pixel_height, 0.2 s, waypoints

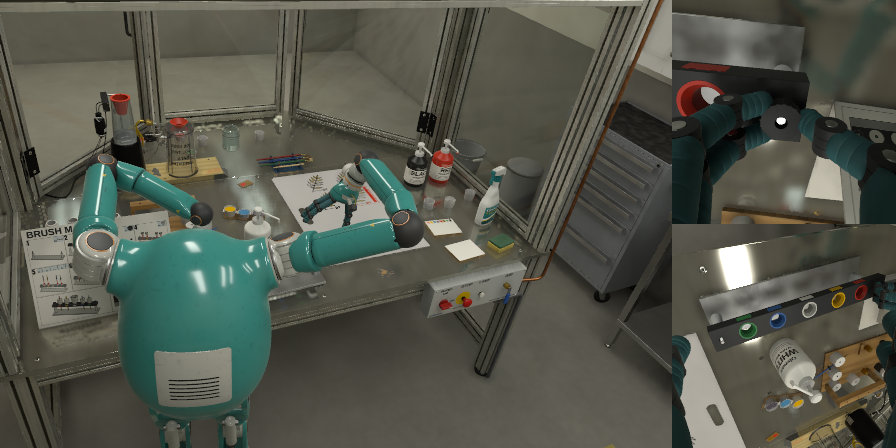R 76 991 1391, -41 91 -2, -85 -39 -34, 126, tips 0 -75 146, 12 74 147, -12 74 147. L -296 1210 1348, 0 100 0, -87 0 -49, 15, tips 0 17 144, 12 -16 146, -12 -15 146. Base. Camera 1334, 6 58 81, 99 -11 0

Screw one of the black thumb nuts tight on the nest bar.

R325220343t500500500i500500500m500500500 L203273123500477500501t500502500i500499500m500499500 B500500500
